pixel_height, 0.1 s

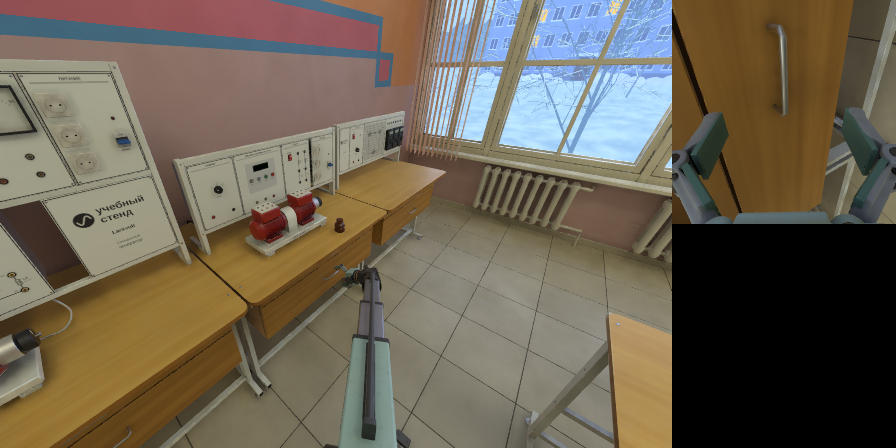R 17 922 998, -66 50 56, 38 87 -32, 95. Camera 1064, 0 51 86, 100 0 0

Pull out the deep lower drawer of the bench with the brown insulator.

R335275124500500500460
